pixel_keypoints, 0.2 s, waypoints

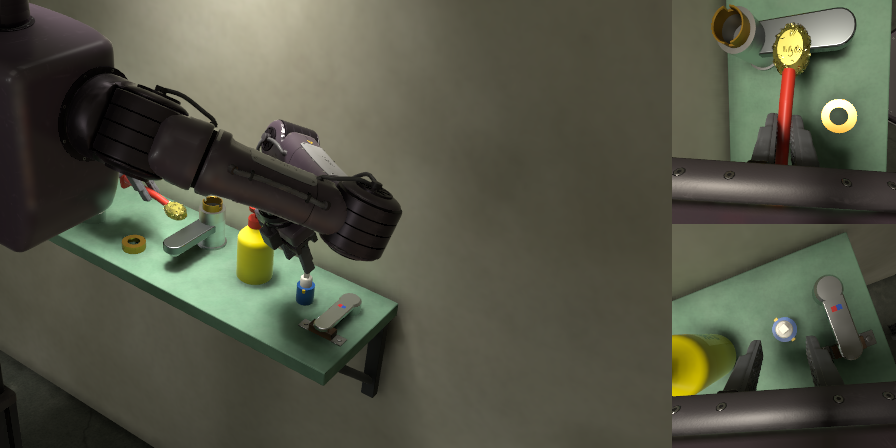R -68 64 1527, 21 66 72, 65 46 -61, 44. L -377 -65 1678, 36 77 52, -62 62 -49, 12. Base. Camera 971, 9 -85 -53

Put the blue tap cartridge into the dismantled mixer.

R446486500452538500473563500 L285375529310450530318442526 B500500500
